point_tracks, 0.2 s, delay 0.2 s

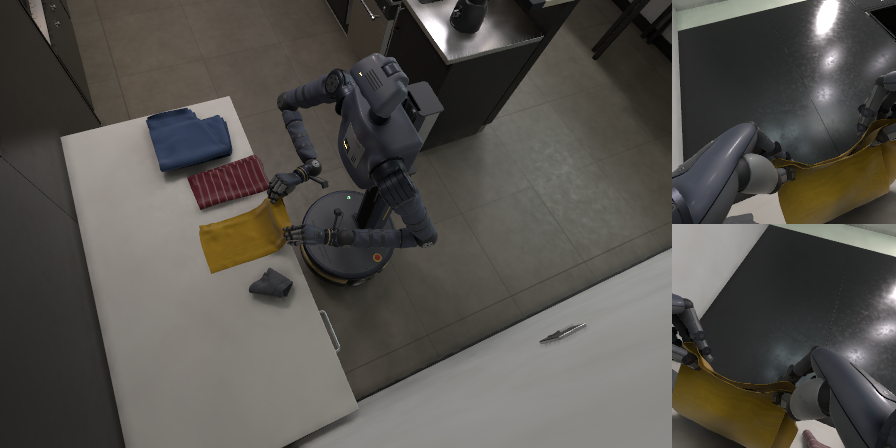R -236 -90 1523, -62 79 2, -31 -22 -93, 0, tips 16 41 124, 21 54 126, 9 53 126, -12 47 121, -28 49 110. L -181 29 1474, -95 6 30, 31 23 92, 0, tips 16 -41 125, 22 -54 127, 1 -51 125, -12 -47 122, -28 -49 109. Base. Camera 2252, 11 -41 -90
0: (292.8, 174.8, 1.520)
1: (274.8, 200.2, 1.532)
2: (272.4, 198.7, 1.513)
3: (0.016, 0.041, 0.124)
4: (0.021, 0.054, 0.126)
5: (0.009, 0.053, 0.126)
6: (-0.012, 0.047, 0.121)
7: (-0.028, 0.049, 0.110)
10: (316.7, 228.8, 1.438)
11: (287.6, 231.3, 1.483)
12: (285.3, 230.2, 1.465)
13: (0.016, -0.041, 0.125)
14: (0.022, -0.054, 0.127)
15: (0.001, -0.051, 0.125)
16: (-0.012, -0.047, 0.122)
17: (-0.028, -0.049, 0.109)
base: (0.000, 0.000, 0.000)

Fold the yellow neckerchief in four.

0: (277.3, 171.0, 1.455)
1: (263.7, 198.9, 1.491)
2: (259.9, 198.1, 1.473)
3: (0.021, 0.083, 0.098)
4: (0.018, 0.026, 0.112)
5: (0.005, 0.039, 0.119)
6: (-0.012, 0.047, 0.122)
7: (-0.027, 0.049, 0.109)
10: (301.3, 227.3, 1.372)
11: (276.3, 230.7, 1.443)
12: (272.7, 230.3, 1.426)
13: (0.022, -0.086, 0.097)
14: (0.018, -0.024, 0.111)
15: (0.005, -0.039, 0.118)
